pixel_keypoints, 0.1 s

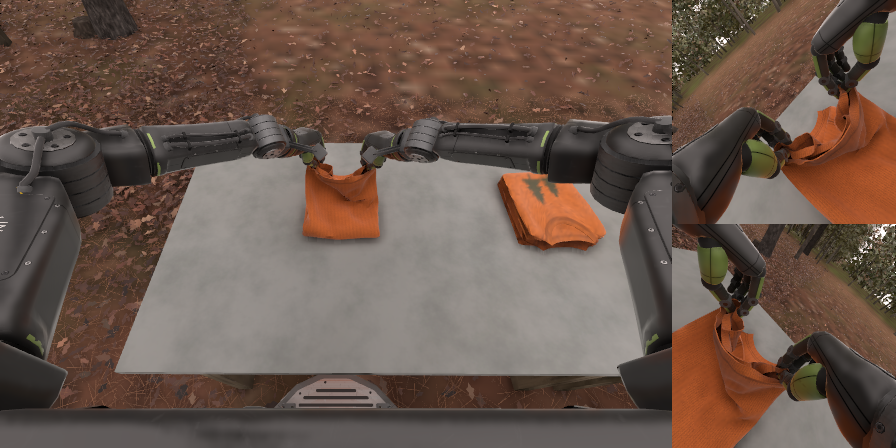R 86 -143 739, -13 47 87, -38 -83 40, 0, tips 15 52 119, 23 56 125, 3 57 125, -13 53 122, -27 54 110. L -53 -152 743, 12 47 88, -40 83 -39, 0, tips 13 -50 120, 23 -57 125, 3 -61 125, -13 -54 121, -27 -56 109. Base. Head 0 55. Camera 646, 0 -57 -82

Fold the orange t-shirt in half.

R544368530533422526530413526t506527482i496480489m501489494r500500500l500501500 L469362529478417525481408525t508470480i497522490m501511495r500499500l500500500
